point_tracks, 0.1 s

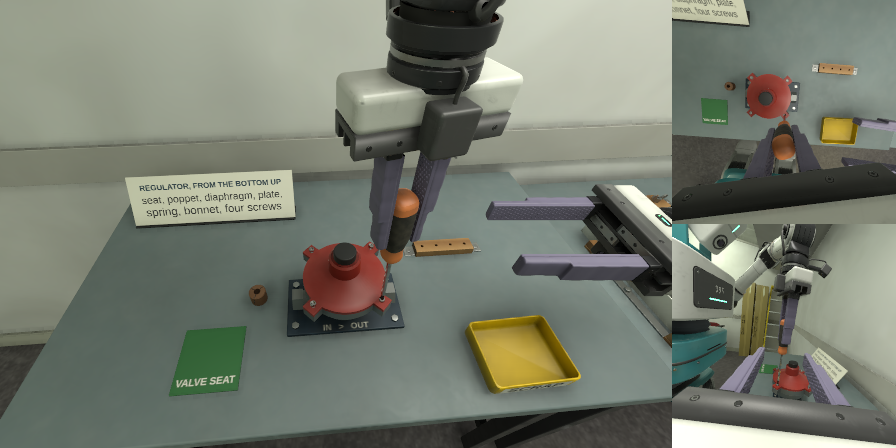R 201 13 335, -100 0 0, 0 -72 70, 71. L 67 8 330, 0 69 72, 95 -21 21, 29. Base. Head 0 46. Camera 489, 0 -70 -72
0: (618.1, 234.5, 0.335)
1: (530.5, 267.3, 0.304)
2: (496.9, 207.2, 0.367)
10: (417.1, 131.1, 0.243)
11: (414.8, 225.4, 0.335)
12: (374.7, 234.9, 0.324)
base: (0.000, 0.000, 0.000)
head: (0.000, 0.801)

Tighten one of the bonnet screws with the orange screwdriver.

0: (617.8, 234.3, 0.336)
1: (530.5, 267.2, 0.304)
2: (496.8, 207.1, 0.367)
10: (414.8, 133.9, 0.246)
11: (402.7, 232.6, 0.331)
12: (384.8, 229.7, 0.334)
head: (-0.003, 0.800)
